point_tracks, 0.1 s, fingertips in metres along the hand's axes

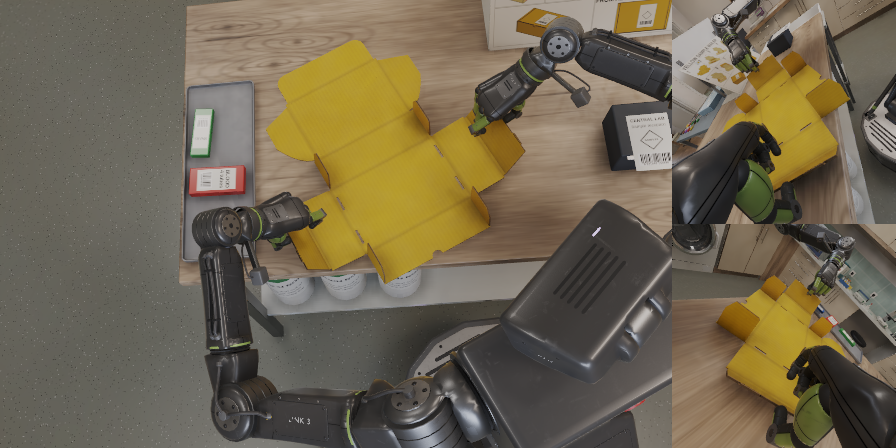R 308 -190 1360, 3 36 93, -89 43 -13, 22, tips 17 22 105, 16 75 108, 6 43 74, -10 40 66, -22 39 60. L -68 20 1329, 16 28 95, -85 52 -1, 23, tips 17 -22 105, 16 -75 108, 6 -43 75, -10 -40 66, -21 -39 59. Base. Camera 2179, -10 -32 -94
0: (504.8, 93.3, 1.248)
1: (502.2, 121.6, 1.363)
2: (483.5, 130.4, 1.357)
3 thumb: (0.017, 0.022, 0.105)
4 index: (0.016, 0.075, 0.108)
5 middle: (0.006, 0.043, 0.074)
6 ring: (-0.010, 0.040, 0.066)
7 little: (-0.022, 0.039, 0.060)
10: (284.9, 214.9, 1.216)
11: (289.7, 239.1, 1.329)
12: (308.9, 227.4, 1.329)
13 thumb: (0.017, -0.022, 0.105)
14 index: (0.016, -0.075, 0.108)
15 middle: (0.006, -0.043, 0.075)
16 ring: (-0.010, -0.040, 0.066)
17 little: (-0.021, -0.039, 0.059)
base: (0.000, 0.000, 0.000)

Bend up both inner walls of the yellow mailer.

0: (498.7, 92.9, 1.231)
1: (496.5, 121.7, 1.346)
2: (477.4, 130.7, 1.340)
3 thumb: (0.016, 0.022, 0.105)
4 index: (0.016, 0.076, 0.107)
7 little: (-0.021, 0.039, 0.060)
10: (291.5, 207.3, 1.201)
11: (295.8, 232.6, 1.314)
12: (315.5, 220.4, 1.315)
13 thumb: (0.017, -0.021, 0.105)
14 index: (0.016, -0.076, 0.108)
16 ring: (-0.010, -0.041, 0.066)
